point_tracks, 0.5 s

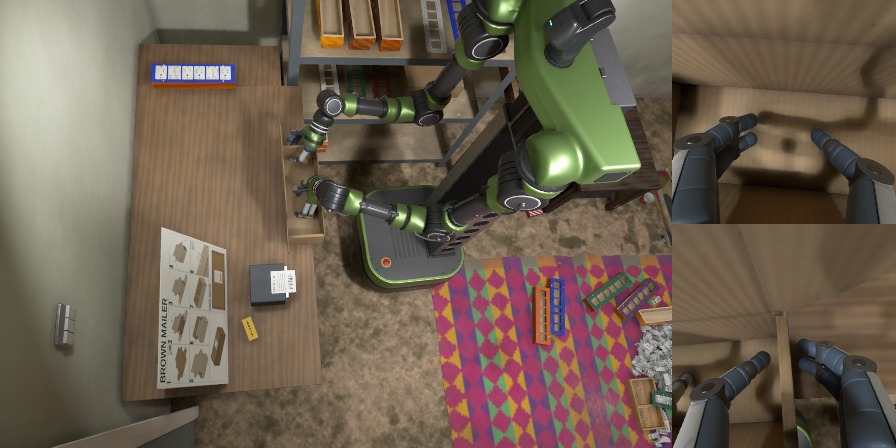R -153 -252 1669, -63 30 72, -10 -95 30, 29, tips 0 -24 146, 12 23 146, -12 23 147. L -124 -70 1649, -50 35 79, -10 -93 35, 58, tips 0 38 146, 12 -36 146, -12 -37 146. Base. Camera 2367, 13 -31 -94
0: (311.6, 135.9, 1.583)
1: (291.5, 157.0, 1.661)
2: (290.4, 144.2, 1.676)
3: (0.000, -0.024, 0.146)
4: (0.012, 0.023, 0.146)
5: (-0.012, 0.023, 0.147)
10: (315.1, 188.3, 1.554)
11: (298.1, 192.3, 1.663)
12: (299.7, 213.1, 1.635)
13: (0.000, 0.038, 0.146)
14: (0.012, -0.036, 0.146)
15: (-0.012, -0.037, 0.146)
base: (0.000, 0.000, 0.000)

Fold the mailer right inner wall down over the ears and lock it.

0: (311.1, 139.0, 1.602)
1: (291.2, 159.7, 1.681)
2: (290.2, 147.0, 1.696)
4: (0.012, 0.022, 0.146)
10: (315.1, 190.0, 1.564)
11: (298.5, 194.1, 1.673)
12: (300.2, 214.9, 1.645)
13: (0.000, 0.038, 0.145)
14: (0.012, -0.037, 0.146)
15: (-0.012, -0.039, 0.147)
